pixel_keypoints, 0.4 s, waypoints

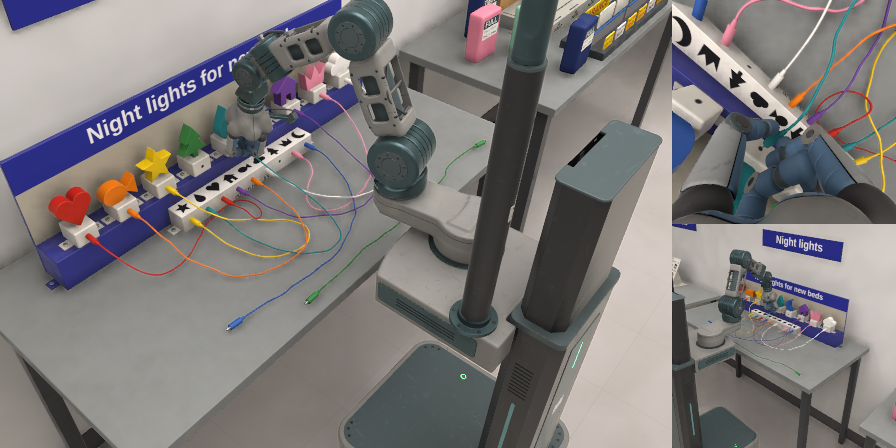R -218 -170 1595, -18 59 79, -67 51 -53, 3, tips 0 -22 157, -16 0 128, 0 0 145, 22 0 96. Base. Camera 1056, 0 -74 -67

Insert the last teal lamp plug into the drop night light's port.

R412340501411391500405396502t500512495i499500499m500490492r501500502
